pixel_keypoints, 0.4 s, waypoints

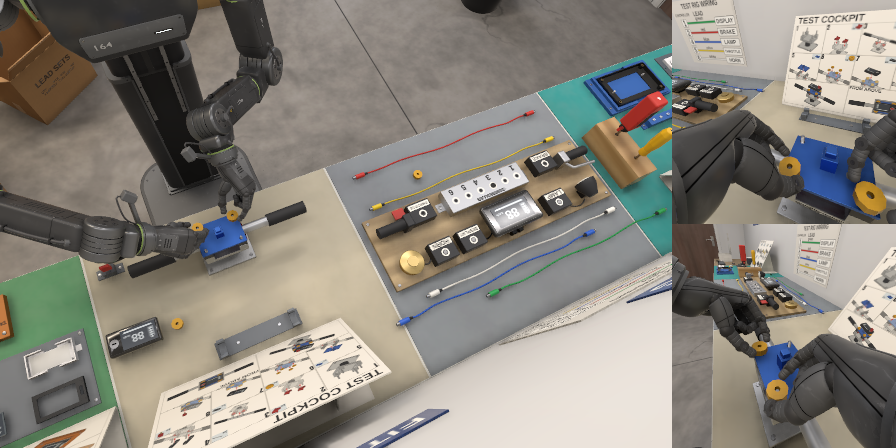R -306 9 931, 10 -21 97, 95 31 -4, 16, tips 13 19 104, 13 59 106, 5 36 62, -8 34 55, -18 33 50. L -231 -24 952, -31 81 50, -92 -40 8, 16, tips 13 -19 105, 13 -59 106, 5 -37 62, -8 -34 55, -18 -33 50. Base. Camera 1015, 9 -39 -92

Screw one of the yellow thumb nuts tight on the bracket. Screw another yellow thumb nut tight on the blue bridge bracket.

R335527508355504507367510507t500504500i500495500m500501500r500499500l500500500 L408415507393482506400487507t501489497i501514496m500500499r500500500l500500500 B500500500
